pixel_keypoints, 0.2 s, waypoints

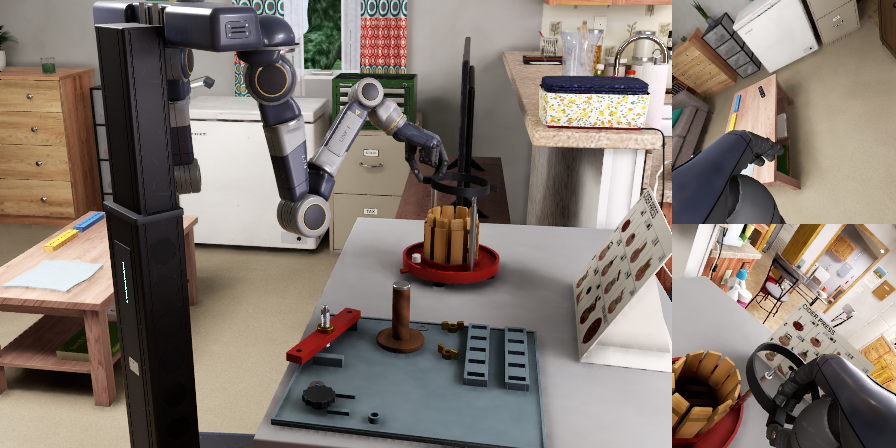R 212 -111 1718, 16 94 31, 98 -13 -13, 17, tips 16 30 124, 22 62 126, 6 62 125, -10 43 56, -22 42 51. L -440 -238 2170, 6 97 25, 20 23 -95, 96, tips 15 12 123, 21 -106 124, 4 -106 125, -13 -107 122, -28 -104 102. Base. Camera 715, -1 -95 -32

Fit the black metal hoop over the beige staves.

R587352526587426527596423531t502530488i498483493m499486493r500500500l500500500 L344315499349380500348373500 B500500500
